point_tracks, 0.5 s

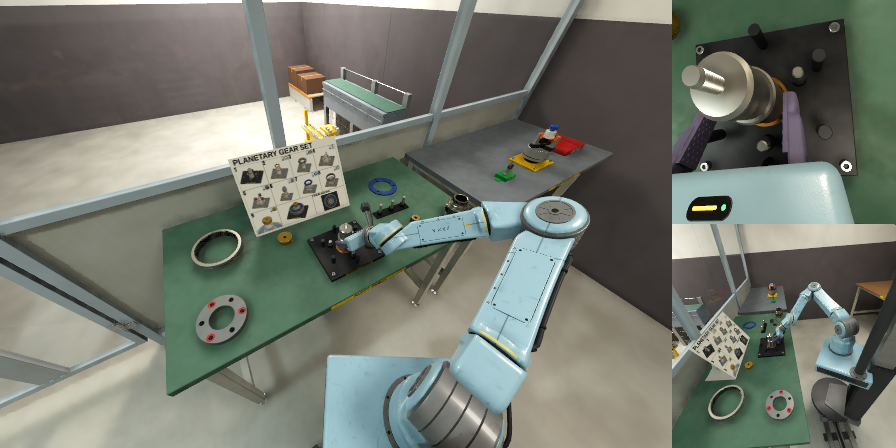R 71 36 788, -42 -1 91, 83 -40 39, 69. Base. Head 2 46. Camera 672, 0 -70 -72
0: (375.3, 235.1, 0.679)
1: (344.9, 238.5, 0.771)
2: (365.2, 228.0, 0.805)
base: (0.000, 0.000, 0.000)
head: (0.028, 0.801)

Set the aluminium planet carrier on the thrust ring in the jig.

0: (367.4, 242.0, 0.601)
1: (333.8, 246.8, 0.688)
2: (354.4, 233.6, 0.725)
